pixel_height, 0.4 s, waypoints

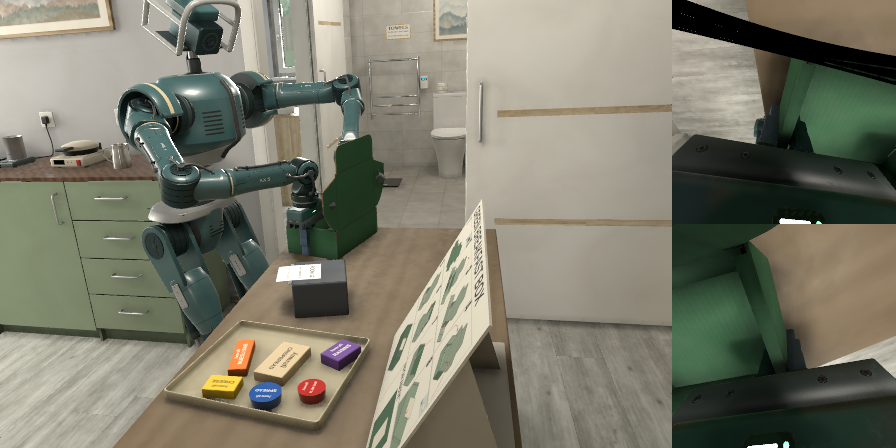R -104 506 1337, -1 100 0, -50 -1 -87, 9. L 19 498 1517, -1 100 0, -50 -1 -87, 14. Base. Camera 522, -2 31 95, 100 6 0

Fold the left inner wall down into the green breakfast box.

R308249015500500500497 L352223018501500500486 B500500500
